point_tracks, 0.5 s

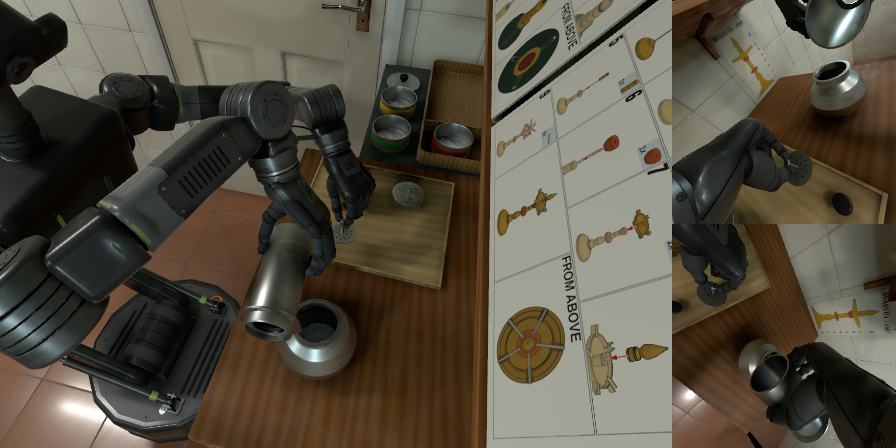R -74 45 623, -38 80 46, 92 33 20, 60, tips 15 11 124, 21 86 125, 4 86 125, -12 85 122, -28 81 109. L 15 -9 825, -6 73 68, -61 -56 56, 1, tips 15 -35 125, 16 -57 125, 7 -44 66, -10 -41 59, -21 -40 54. Base. Camera 760, 2 -60 -80
0: (314.8, 186.2, 0.568)
1: (260.8, 244.7, 0.615)
2: (311.1, 261.3, 0.631)
3: (0.015, 0.011, 0.124)
4: (0.021, 0.086, 0.125)
5: (0.004, 0.086, 0.125)
6: (-0.012, 0.085, 0.122)
7: (-0.028, 0.081, 0.109)
10: (346.8, 169.6, 0.744)
11: (339.1, 215.8, 0.831)
12: (345.5, 221.6, 0.820)
13: (0.015, -0.035, 0.125)
14: (0.016, -0.057, 0.125)
15: (0.007, -0.044, 0.066)
16: (-0.010, -0.041, 0.059)
17: (-0.021, -0.040, 0.054)
base: (0.000, 0.000, 0.000)

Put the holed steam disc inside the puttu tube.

0: (315.2, 186.5, 0.567)
1: (265.7, 246.5, 0.616)
2: (306.7, 260.0, 0.629)
3: (0.018, 0.054, 0.112)
4: (0.020, 0.061, 0.122)
5: (0.004, 0.071, 0.123)
6: (-0.012, 0.079, 0.121)
7: (-0.028, 0.082, 0.109)
10: (340.3, 149.1, 0.747)
11: (328.4, 209.4, 0.796)
12: (335.3, 212.8, 0.783)
13: (0.015, -0.041, 0.123)
14: (0.016, -0.052, 0.124)
15: (0.006, -0.044, 0.066)
